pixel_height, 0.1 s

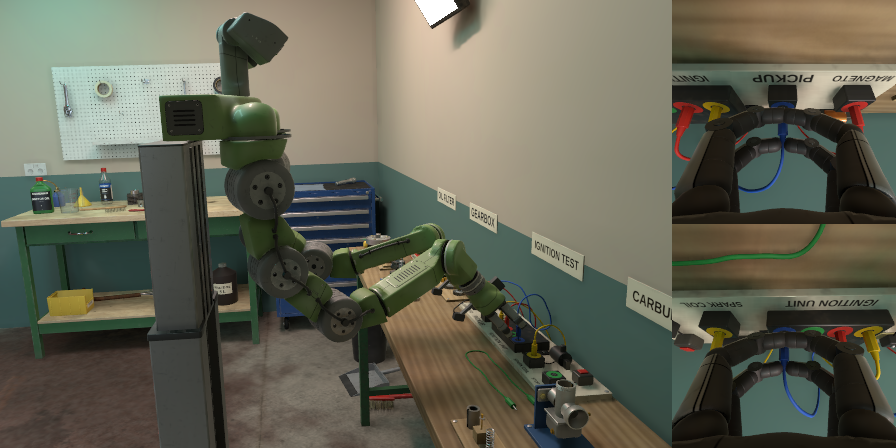R 414 523 1231, 65 76 4, -9 2 100, 0, tips 18 -3 130, 18 5 131, -18 9 131, -18 -10 131. L 398 521 1426, 66 75 7, -8 -3 100, 0, tips 18 4 131, 18 -5 131, -18 -10 130, -18 8 130. Base. Camera 585, -1 20 98, 100 3 0

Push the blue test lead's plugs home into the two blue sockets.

R514331058500500500500t500524477i500464462m500464464r500536463 L485303059500500500500t500475476i500536461m500535465r500465464 B500500500
